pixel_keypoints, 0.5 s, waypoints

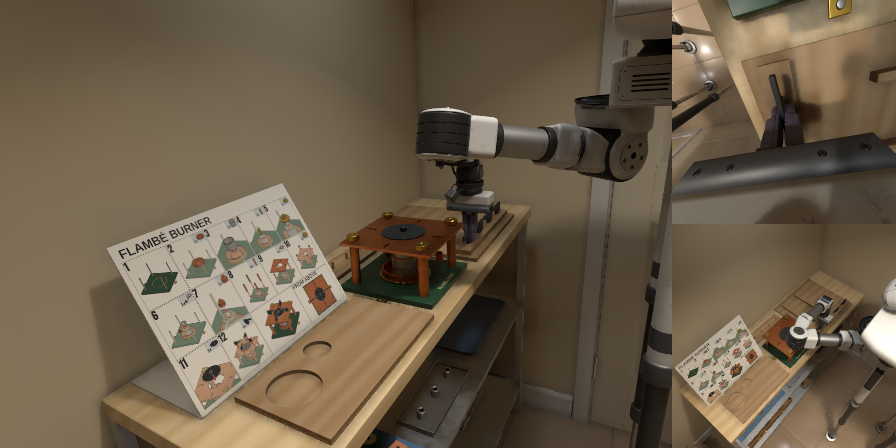R 360 31 1204, 10 95 31, -83 -10 55, 5. Base. Camera 482, -10 -95 -31

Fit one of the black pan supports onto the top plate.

R627406472631474475624473472
